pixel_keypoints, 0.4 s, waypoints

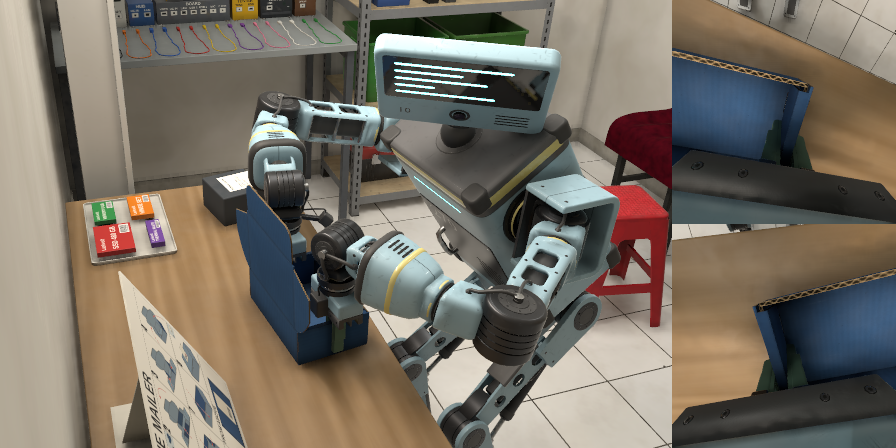R -106 112 1558, -4 86 51, 46 47 -76, 9. L -2 214 1393, -3 86 50, 46 46 -76, 9. Base. Camera 917, 3 -86 -51

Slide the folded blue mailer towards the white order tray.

R447505500445576498450586501 L500593500501680501495668499 B523436543
